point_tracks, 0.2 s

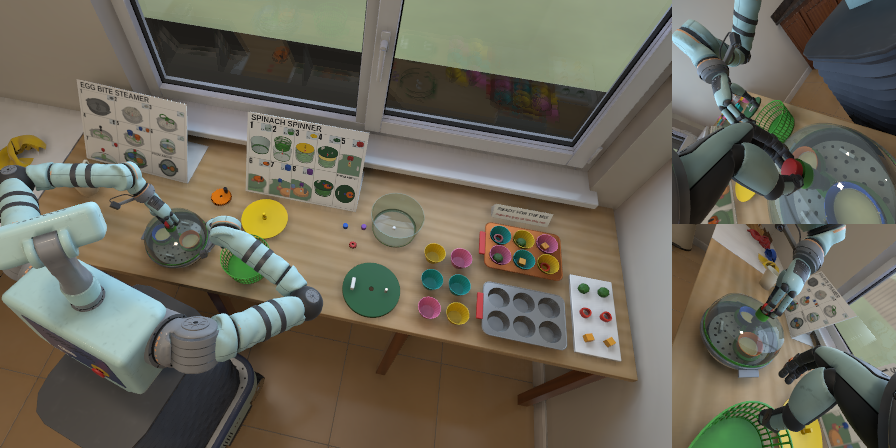R -365 46 1352, -3 51 86, -55 -72 41, 46, tips 13 10 104, 17 69 105, 4 69 105. L -534 -2 1388, -3 51 86, -90 -39 20, 18, tips 13 -23 104, 18 -53 105, 4 -53 105. Base. Camera 1354, 3 -51 -86
0: (208.9, 217.7, 1.249)
1: (222.2, 245.8, 1.338)
2: (212.7, 230.1, 1.365)
3: (0.013, 0.010, 0.104)
4: (0.017, 0.069, 0.105)
5: (0.004, 0.069, 0.105)
10: (155.0, 201.7, 1.285)
11: (162.5, 220.1, 1.392)
12: (172.2, 224.7, 1.384)
13: (0.013, -0.023, 0.104)
14: (0.018, -0.053, 0.105)
15: (0.004, -0.053, 0.105)
base: (0.000, 0.000, 0.000)

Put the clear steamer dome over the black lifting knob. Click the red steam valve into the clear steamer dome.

0: (209.0, 217.7, 1.249)
1: (222.2, 245.8, 1.338)
2: (212.8, 230.1, 1.365)
4: (0.017, 0.068, 0.105)
10: (155.7, 203.4, 1.292)
11: (165.0, 222.5, 1.397)
12: (170.8, 225.2, 1.393)
13: (0.016, -0.046, 0.096)
14: (0.017, -0.037, 0.099)
15: (0.004, -0.048, 0.102)
